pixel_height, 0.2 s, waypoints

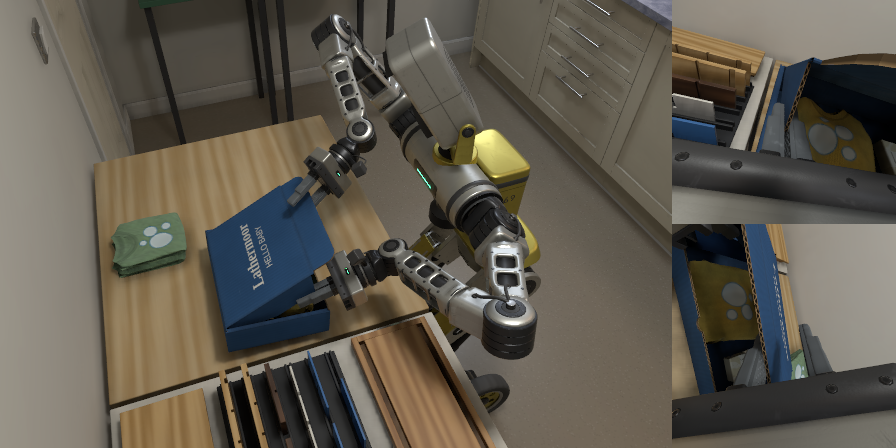R -98 845 883, -66 41 -62, -42 -90 -14, 34. L -89 932 698, -92 24 -32, -33 -2 94, 3. Base. Camera 1052, -2 71 70, 100 2 0

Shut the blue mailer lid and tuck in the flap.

R298204211500500500500 L301299120500500501501 B500500500
